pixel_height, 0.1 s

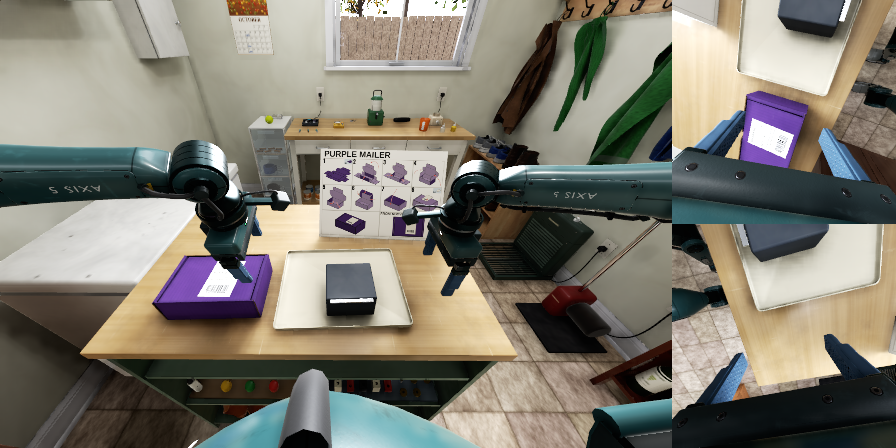R 220 381 320, 0 100 1, -3 -1 100, 100. L -171 327 315, 0 97 26, 3 26 -97, 95. Base. Camera 539, 0 63 78, 100 0 0

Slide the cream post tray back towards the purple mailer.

done
